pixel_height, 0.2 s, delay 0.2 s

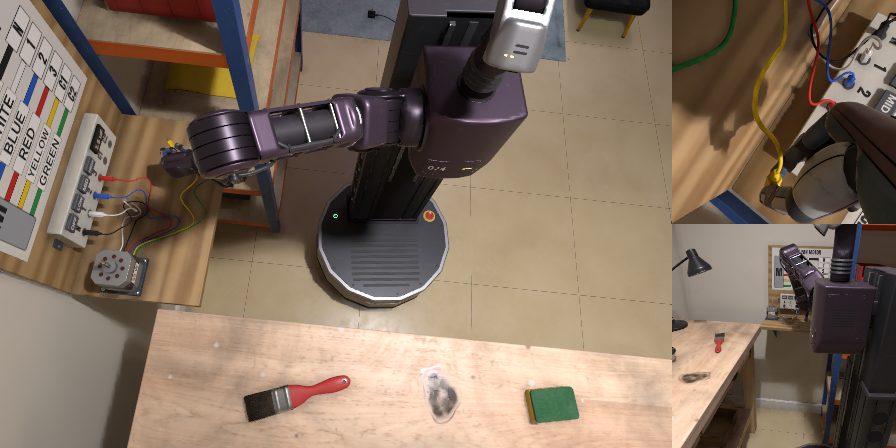R -315 926 488, -47 38 80, -80 21 -56, 1, tips 13 29 105, 14 48 106, 5 37 56, -9 35 50, -18 34 45. Base. Camera 998, 5 94 33, 100 -6 0

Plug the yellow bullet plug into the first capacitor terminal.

R159156082510452489499t500509497i501491497m500500500r500501499l500501500 B500500500
